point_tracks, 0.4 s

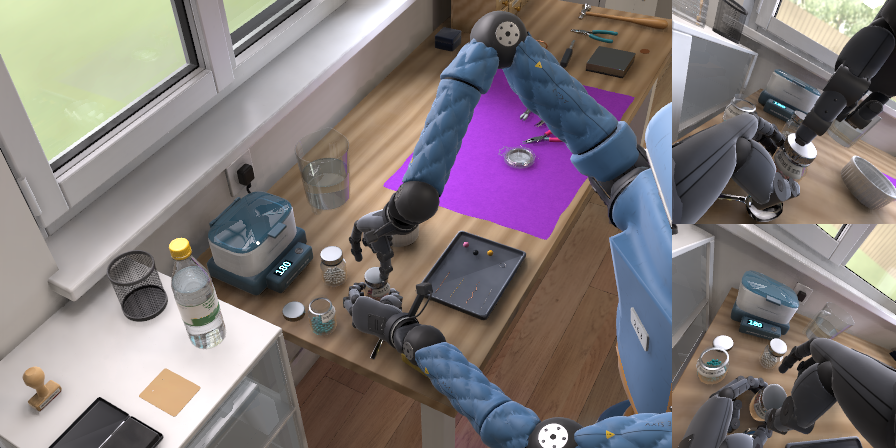R 70 73 1401, 3 81 59, -52 -49 70, 35, tips 17 11 123, 27 82 125, 6 44 75, -13 41 66. L 78 133 1447, 17 -28 95, 99 3 -17, 43, tips 15 -17 123, 26 -76 125, 6 -77 125, -14 -43 57. Camera 1847, -10 -74 -66
0: (372.1, 209.2, 1.330)
1: (380.3, 269.5, 1.381)
2: (363.9, 254.0, 1.420)
3: (0.017, 0.011, 0.123)
4: (0.027, 0.082, 0.125)
5: (0.006, 0.044, 0.075)
6: (-0.013, 0.041, 0.066)
10: (367.6, 315.9, 1.333)
11: (391.6, 292.1, 1.441)
12: (359.4, 290.8, 1.452)
13: (0.015, -0.017, 0.123)
14: (0.026, -0.076, 0.125)
15: (0.006, -0.077, 0.125)
16: (-0.014, -0.043, 0.057)

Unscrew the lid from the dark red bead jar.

0: (368.5, 214.7, 1.321)
1: (379.0, 271.6, 1.382)
2: (366.2, 253.3, 1.421)
3: (0.017, 0.010, 0.123)
4: (0.027, 0.081, 0.125)
10: (367.6, 316.2, 1.334)
11: (387.7, 292.2, 1.444)
12: (363.2, 291.2, 1.452)
13: (0.024, -0.072, 0.096)
14: (0.024, -0.047, 0.116)
15: (0.005, -0.049, 0.115)
16: (-0.013, -0.043, 0.057)
